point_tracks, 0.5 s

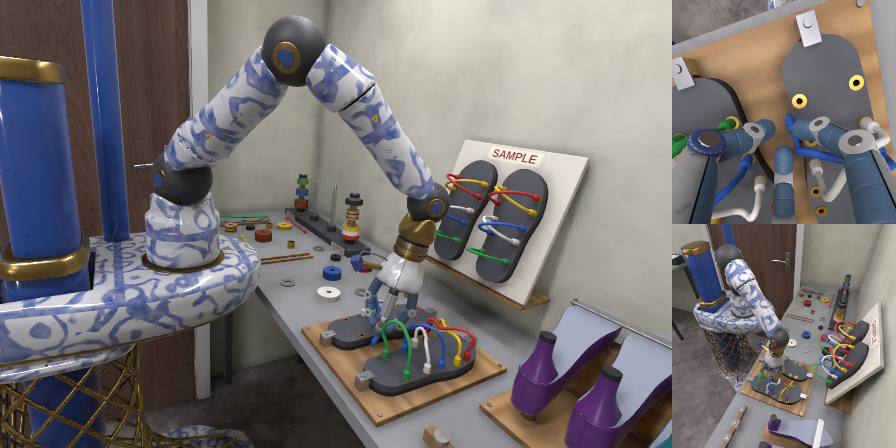R 87 194 714, -30 92 26, 29 -17 94, 19, tips 0 -17 147, 15 9 147, -15 8 146. Base. Camera 451, 9 -95 -29
0: (401.7, 268.6, 0.683)
1: (378.5, 328.6, 0.696)
2: (382.1, 320.0, 0.732)
3: (0.000, -0.017, 0.147)
4: (0.015, 0.009, 0.147)
5: (-0.015, 0.008, 0.146)
base: (0.000, 0.000, 0.000)

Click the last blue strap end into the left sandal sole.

0: (400.3, 269.8, 0.680)
1: (378.0, 328.4, 0.702)
2: (384.0, 319.5, 0.736)
3: (0.000, -0.018, 0.147)
4: (0.015, 0.009, 0.146)
